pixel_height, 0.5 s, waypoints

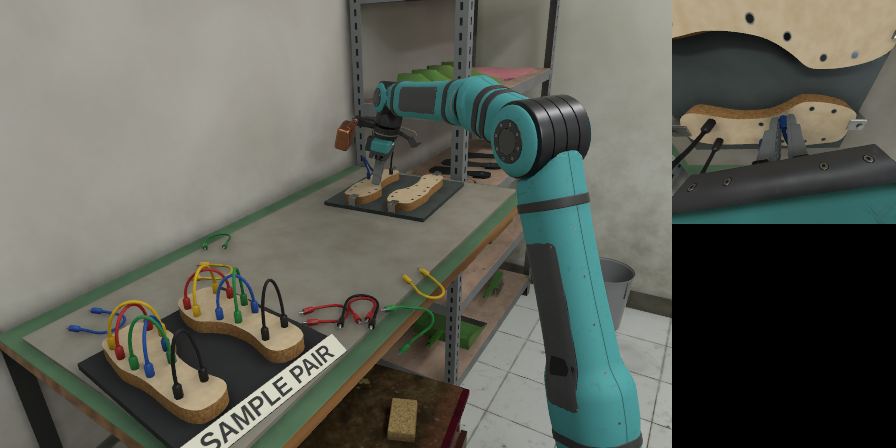R 86 434 1304, -20 98 7, -30 0 -95, 10. Camera 490, -2 39 92, 100 6 0

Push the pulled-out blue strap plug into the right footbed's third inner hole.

R377177060501500501514
